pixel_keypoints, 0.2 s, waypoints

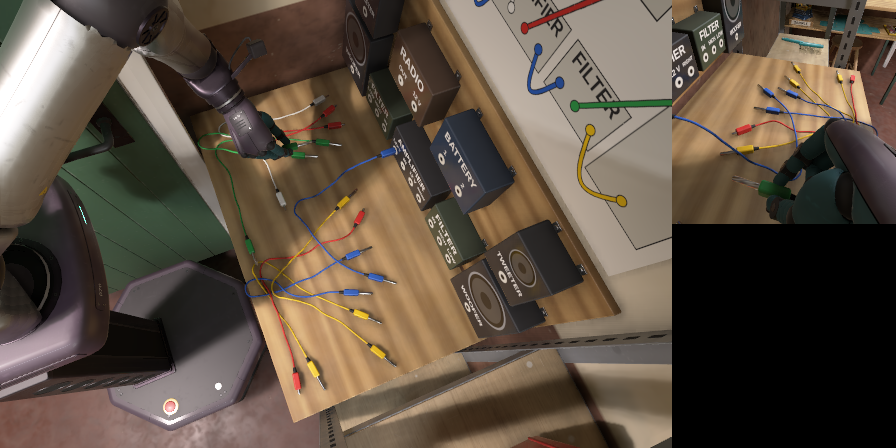R -99 -156 851, 48 13 87, 26 92 -28, 2, tips 15 35 124, 16 58 125, 7 45 62, -10 42 56, -22 41 51. Base. Camera 892, 4 -30 -95

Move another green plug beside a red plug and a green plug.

R424345505458361507461370510t502510497i502489496m500500500r500500500l500500500
